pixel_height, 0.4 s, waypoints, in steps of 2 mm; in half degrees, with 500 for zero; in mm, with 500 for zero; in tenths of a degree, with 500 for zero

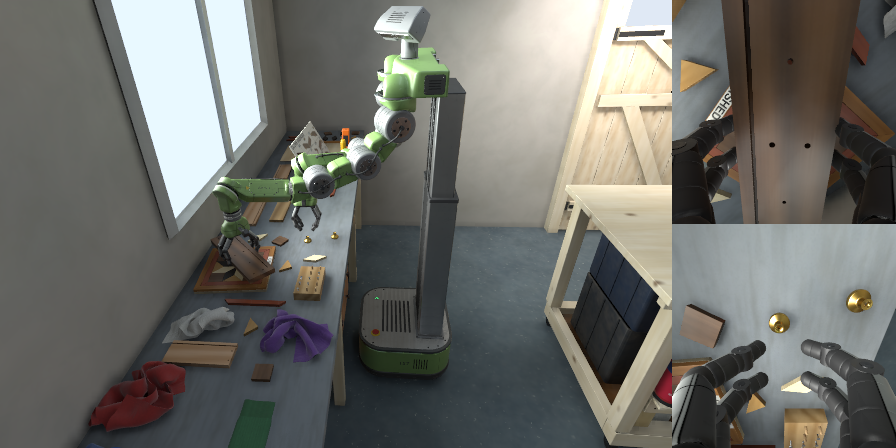R -154 822 1370, -1 99 -15, 100 0 -7, 34, tips 19 -25 146, 18 25 146, -18 25 146, -18 -25 147. L -380 806 1169, 1 100 0, -79 1 -62, 88, tips 18 53 147, 18 -51 147, -18 -51 147, -18 53 146. Base. Camera 1729, -2 51 86, 100 5 0

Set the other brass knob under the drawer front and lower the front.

R322215471491483499494t500502501i500499501m500498501r500502500 L240252462500500500485t500473498i499546491m499547491r499450490 B500500500
